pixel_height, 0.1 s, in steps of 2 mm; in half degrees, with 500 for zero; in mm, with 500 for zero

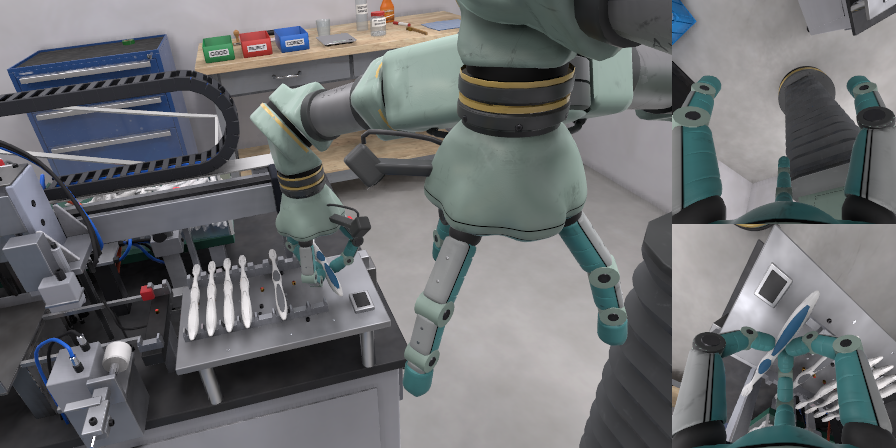R -56 426 541, 7 100 2, -94 7 -33, 9, tips 0 -19 132, 8 6 131, -5 5 132. L 92 248 259, 0 100 0, -22 0 98, 142, tips 0 82 147, 71 -41 147, -71 -41 147. Camera 1369, -5 53 85, 100 9 0

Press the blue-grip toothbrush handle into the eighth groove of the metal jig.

R310278467500513501491t500507497i499496498m503491495 L487309560500500500500
